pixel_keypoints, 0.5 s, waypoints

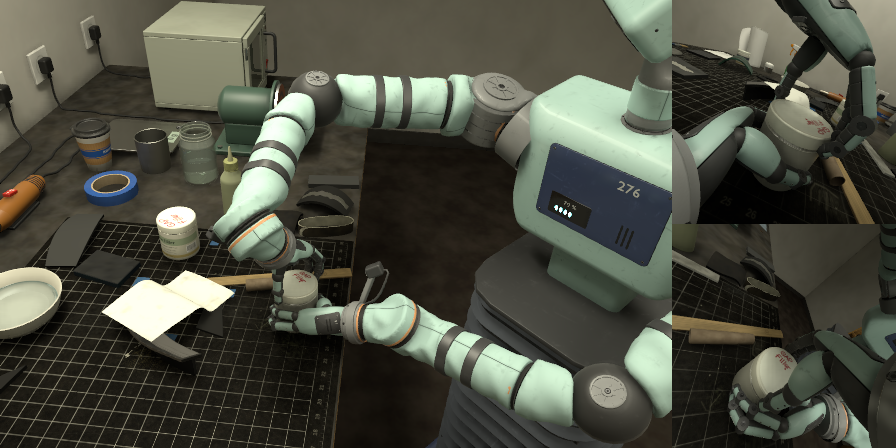R -67 100 888, -3 81 59, 66 -43 62, 65, tips 11 1 105, 18 78 106, 4 79 106. L -71 137 920, -47 -16 87, 87 -27 42, 60, tips 14 -2 105, 18 -74 105, 3 -76 105. Camera 687, 3 -81 -59

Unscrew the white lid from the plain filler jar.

R458502501465610502454569502t504532498i499479499m500491499 L481657492475612492439627505t500470497i500519499m501509499
